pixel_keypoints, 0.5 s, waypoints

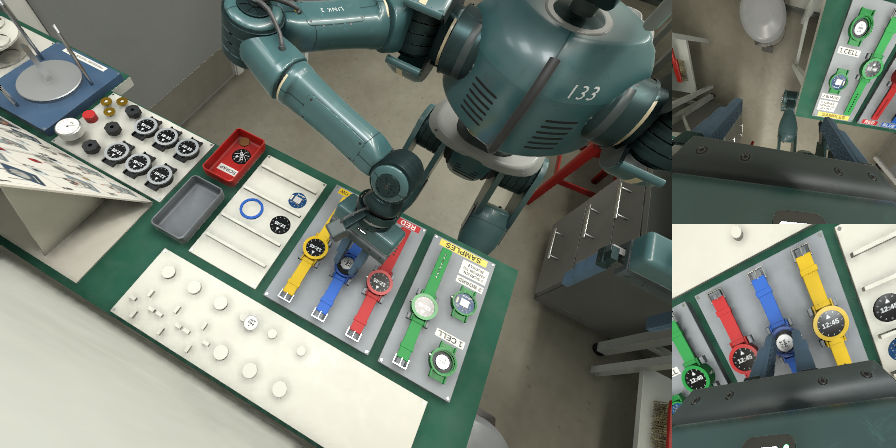R 21 69 631, -31 65 69, -77 -60 23, 23. L 387 105 486, -9 46 88, -86 -49 17, 110. Base. Camera 622, 9 -46 -88

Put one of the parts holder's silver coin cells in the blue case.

R534494512517568511501549509
